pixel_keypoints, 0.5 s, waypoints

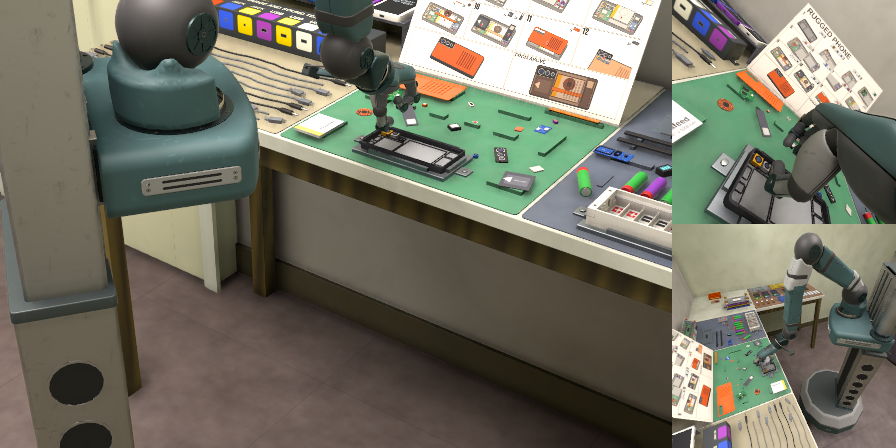R 101 -169 1692, 15 72 68, 59 -61 52, 13, tips 17 27 108, 17 67 108, 7 43 74. Base. Camera 767, 0 -86 -51

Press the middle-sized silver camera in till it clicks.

R564231507560337502579310510t497485505i498516507m500500500 B500500500
